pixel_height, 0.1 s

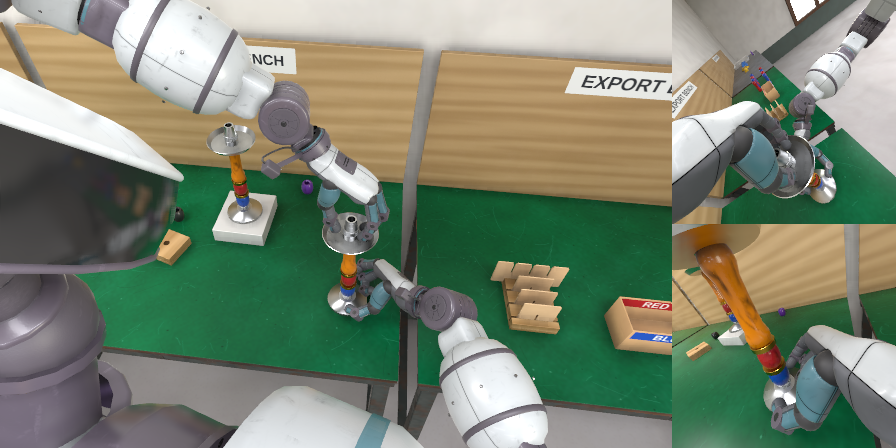R 38 844 578, -77 64 2, 3 -1 100, 37, tips 22 19 142, 22 98 144, 9 54 93. L 33 617 576, 0 100 0, -98 0 19, 33, tips 22 -31 153, 33 -85 155, 9 -84 154. Base. Camera 865, 1 73 69, 100 -1 0

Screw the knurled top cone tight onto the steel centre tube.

R348296012499500500498t495502499i498499500m500500500 L350226248501494500501t500500500i501500499m500500500 B500500500
